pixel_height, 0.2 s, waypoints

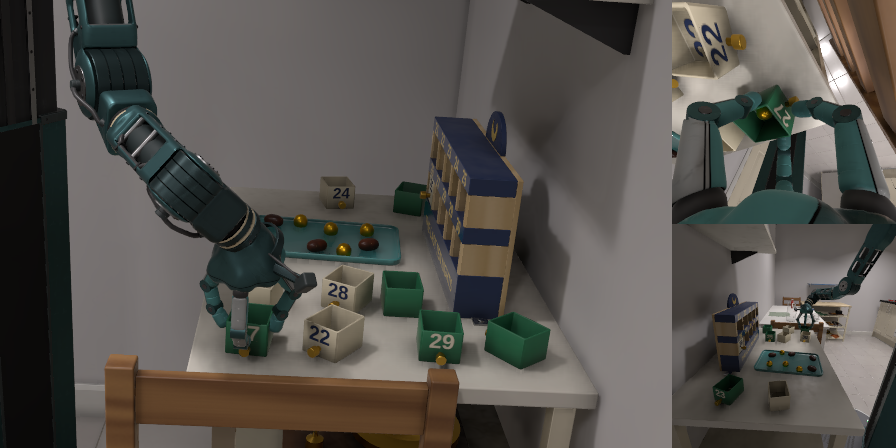R -78 542 1044, 2 97 23, -90 11 -42, 48, tips 0 -39 152, 17 10 147, -33 19 152. Base. Camera 583, 2 35 94, 100 -7 0

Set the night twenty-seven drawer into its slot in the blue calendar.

R252313061500493499484t500514496i499499500m518490494 B500500500
